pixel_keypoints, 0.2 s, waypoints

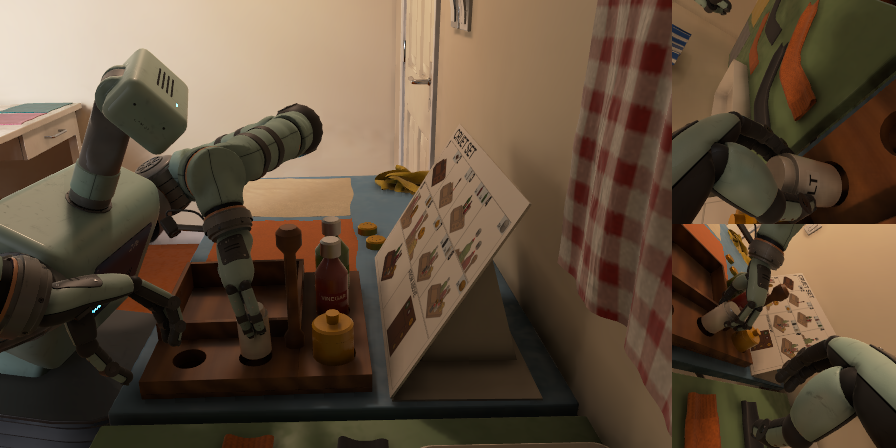R -180 122 545, 42 81 41, 62 -58 52, 40, tips 13 13 104, 18 66 105, 4 65 105. L -113 127 761, 22 88 42, -28 -35 89, 35, tips 13 -15 104, 18 -62 105, 4 -63 105. Base. Camera 482, -2 -93 -37

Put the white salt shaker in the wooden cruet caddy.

R235540500286722502333662498t500500500i500500500m500500500 L387527501412632493416655510t501484497i500510498m500506499 B500499500
